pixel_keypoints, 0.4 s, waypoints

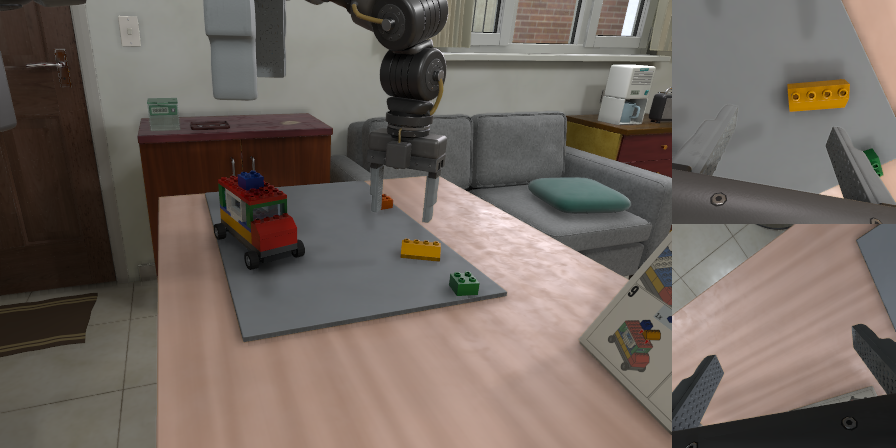R -48 -95 287, -2 92 38, 2 -38 92, 110. L 105 -25 766, -3 93 37, 88 20 -43, 76. Base. Camera 1184, 2 -92 -38

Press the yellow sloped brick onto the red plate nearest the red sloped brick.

R411063501 L592393511615505528555497494 B500500500
